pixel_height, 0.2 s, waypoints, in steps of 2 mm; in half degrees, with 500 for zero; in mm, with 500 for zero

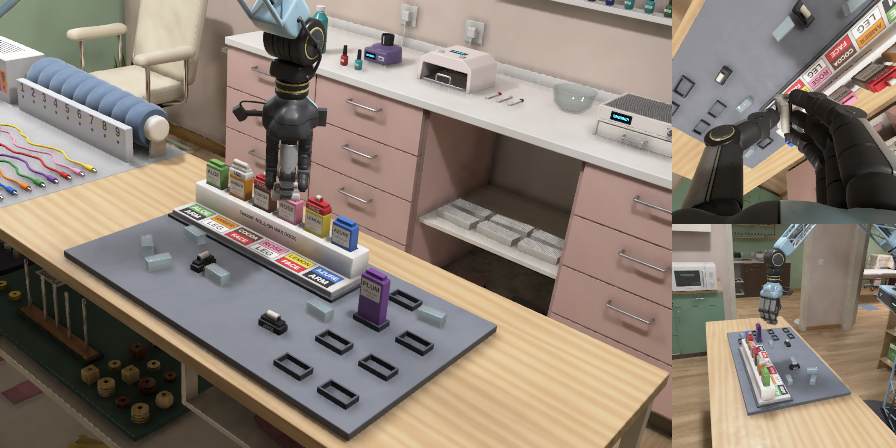R -44 615 1398, 0 100 5, -4 -5 100, 13, tips 0 -18 175, 30 15 177, 0 18 178, -30 12 177. Camera 1692, 3 44 90, 100 -8 0

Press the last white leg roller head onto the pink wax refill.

R287176539500519499487t500505498i500498500m500493498r500500500
